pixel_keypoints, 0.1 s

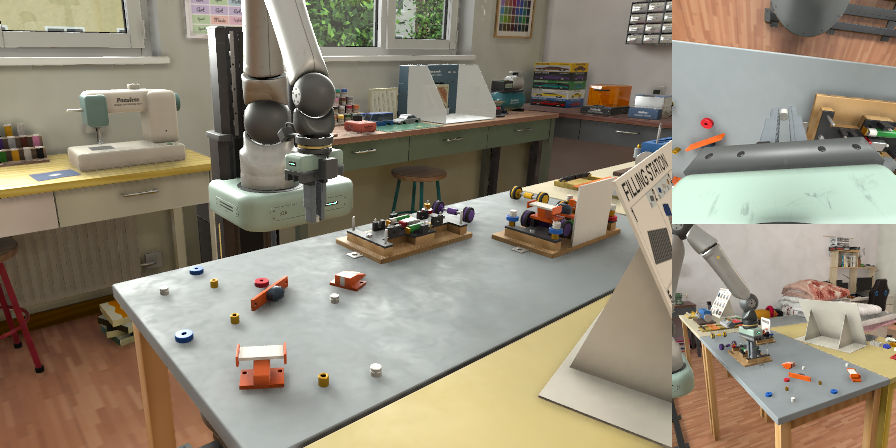R -40 -18 1016, 0 95 30, 68 -22 70, 12. Camera 373, 0 -95 -31

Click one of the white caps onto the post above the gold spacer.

R501382525497474529504471520
